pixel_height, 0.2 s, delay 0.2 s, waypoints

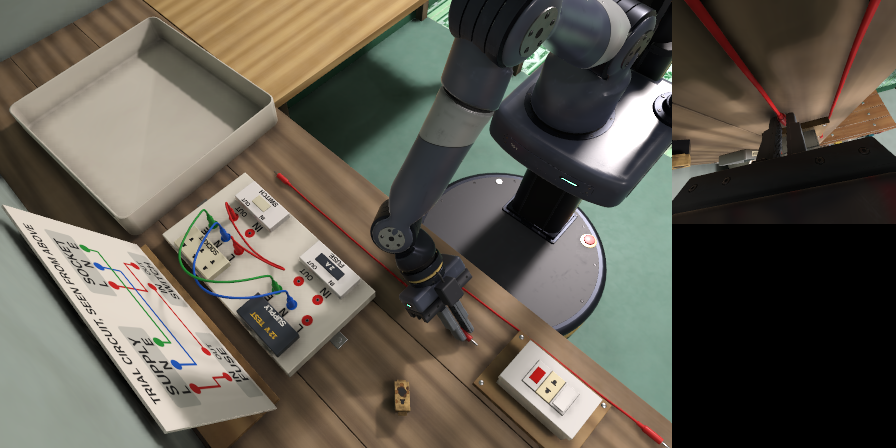R 165 837 282, 49 70 -51, 72 0 69, 10. Camera 853, -5 86 51, 100 6 0

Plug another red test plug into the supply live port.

R460322041500501501491
